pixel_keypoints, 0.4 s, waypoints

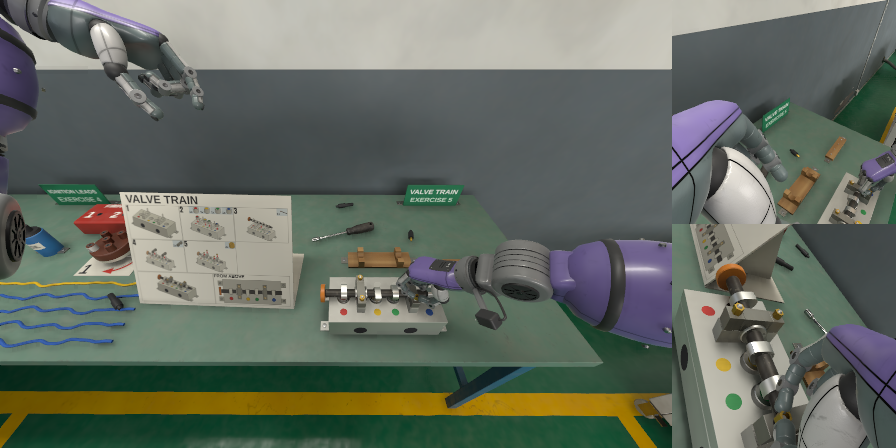R 179 165 504, -3 72 69, -72 -49 49, 0, tips 17 35 106, 23 54 108, 7 45 63, -10 43 56. L -224 -167 313, 49 84 22, -64 52 -57, 25, tips 15 -19 125, 15 -75 125, 6 -43 74, -10 -40 66. Base. Head 0 42. Camera 575, 0 -74 -67

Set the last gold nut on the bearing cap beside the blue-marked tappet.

R595562493581615494577602502t503509496i498491494m500500500r500500500 L279185497324325502354315494t500500500i500500500m500500500r500500500 B500500500 E500500
